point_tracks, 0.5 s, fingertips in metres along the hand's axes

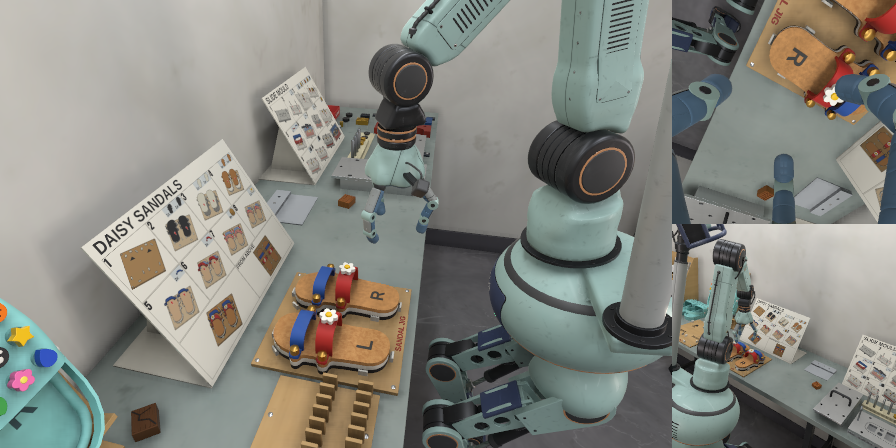R 98 -2 720, 3 83 56, -97 -10 20, 83, tips 0 -50 147, 43 25 146, -43 25 146. Base. Camera 587, -1 -84 -54
0: (394.2, 159.1, 0.652)
1: (420.6, 224.7, 0.709)
2: (361.5, 218.9, 0.730)
3 thumb: (0.000, -0.050, 0.147)
4 index: (0.043, 0.025, 0.146)
5 middle: (-0.043, 0.025, 0.146)
base: (0.000, 0.000, 0.000)

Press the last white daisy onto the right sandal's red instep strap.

done
